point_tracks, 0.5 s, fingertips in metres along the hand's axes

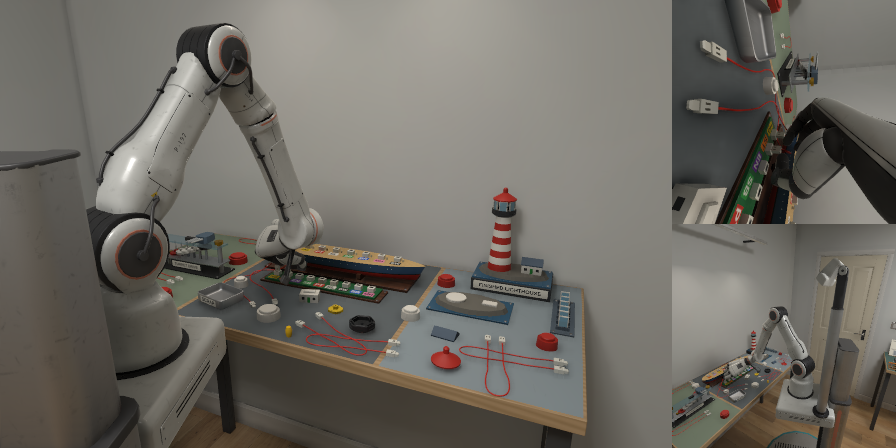R -131 116 1325, 29 44 85, -89 -20 41, 7, tips 24 47 154, 25 88 156, 9 62 105, -14 58 91, -31 56 82. Base. Camera 534, -2 -96 -29
0: (271.4, 246.9, 1.224)
1: (292.8, 265.0, 1.320)
2: (284.7, 262.8, 1.331)
3 thumb: (0.024, 0.047, 0.154)
4 index: (0.025, 0.088, 0.156)
5 middle: (0.009, 0.062, 0.105)
6 ring: (-0.014, 0.058, 0.091)
7 little: (-0.031, 0.056, 0.082)
base: (0.000, 0.000, 0.000)

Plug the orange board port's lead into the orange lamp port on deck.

0: (271.0, 244.8, 1.220)
1: (292.2, 262.9, 1.317)
2: (284.7, 260.9, 1.327)
4 index: (0.025, 0.086, 0.156)
5 middle: (0.008, 0.062, 0.105)
6 ring: (-0.014, 0.057, 0.094)
7 little: (-0.030, 0.056, 0.084)
